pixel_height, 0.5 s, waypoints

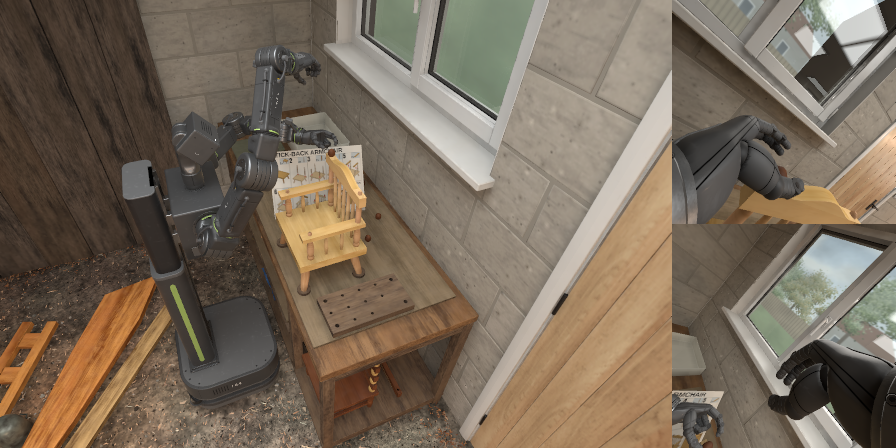R -81 505 1203, 25 88 41, 45 -48 75, 21, tips 12 23 104, 18 56 105, 3 57 105, -11 57 102, -23 58 92. L -13 789 1284, 55 6 -83, -83 7 -55, 39, tips 12 -13 105, 20 -64 105, 6 -65 106, -8 -33 55, -18 -33 50. Base. Camera 1243, 1 68 73, 100 -2 0

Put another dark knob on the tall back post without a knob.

R305076738500500500501t500500500i500499500m500500500r500499500l500499500 L307129485500500500501t500500500i500500501m500500500r500499500l500500500 B500500500
